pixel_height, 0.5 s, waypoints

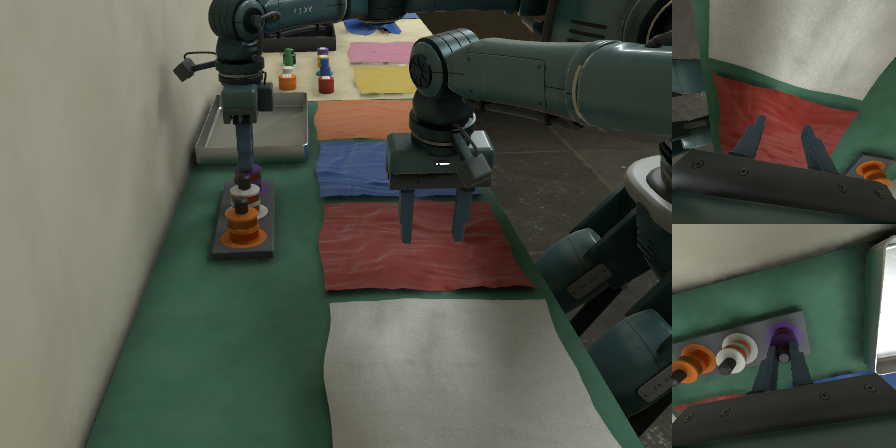R -142 383 992, -1 100 0, -4 0 100, 17. L 108 376 733, 0 99 17, -100 0 -5, 50. Base. Camera 449, -1 45 89, 100 1 0

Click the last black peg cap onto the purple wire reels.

R246157066500500499515 L431229073500500500500 B500500500
